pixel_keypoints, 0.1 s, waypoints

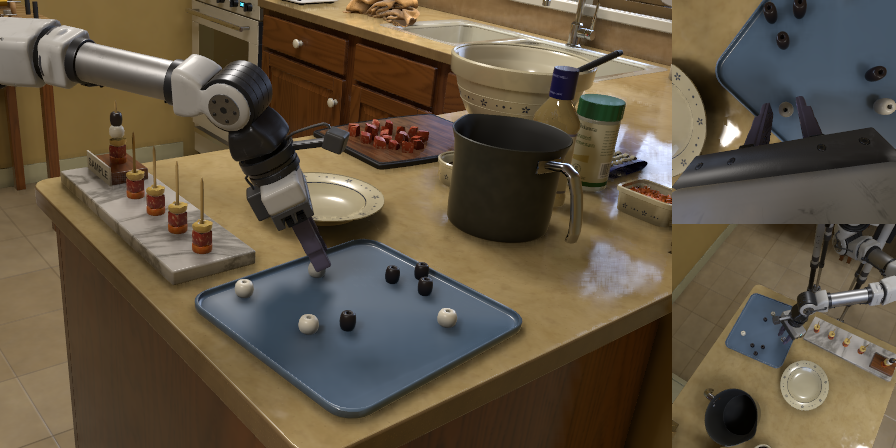R -22 36 961, 40 81 43, 12 41 -90, 34. Camera 466, 7 -91 -41

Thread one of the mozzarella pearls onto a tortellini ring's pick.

R440434504
